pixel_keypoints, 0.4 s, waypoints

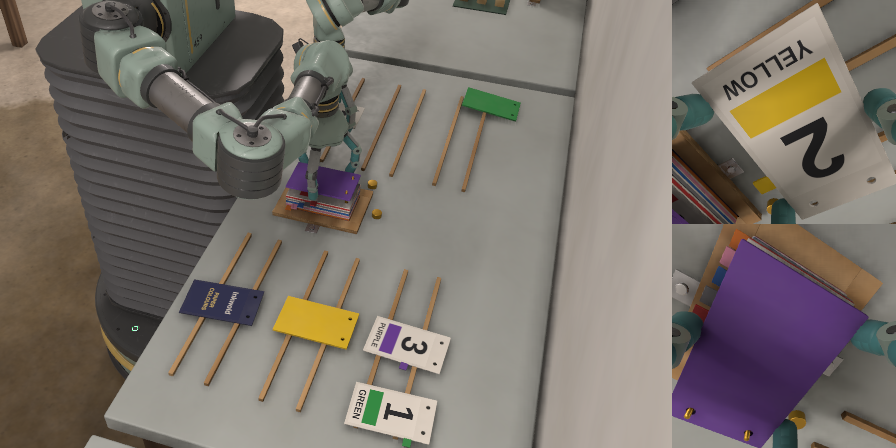R -25 -99 1409, 0 72 70, 28 -67 69, 95, tips 0 -62 146, 46 27 147, -44 27 147. L -16 -224 1506, -2 72 69, 30 -66 69, 99, tips 0 61 146, 48 -28 146, -48 -28 147. Base. Camera 968, 2 -72 -69

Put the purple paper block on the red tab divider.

R486352504477455505495401502t500503500i500499500m500498500 L492260500500314499482360501t500498500i500501500m500501500 B500500500
